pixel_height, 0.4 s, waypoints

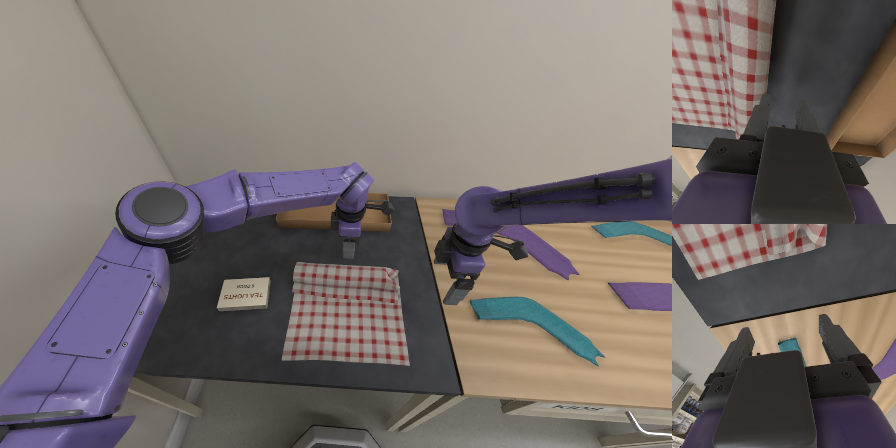R 247 499 311, 0 100 0, 8 0 100, 94. L 34 536 433, 0 100 0, 7 0 100, 39. Base. Head 4 46. Camera 616, 0 72 70, 100 0 0

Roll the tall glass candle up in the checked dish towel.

L348247074 B500500500
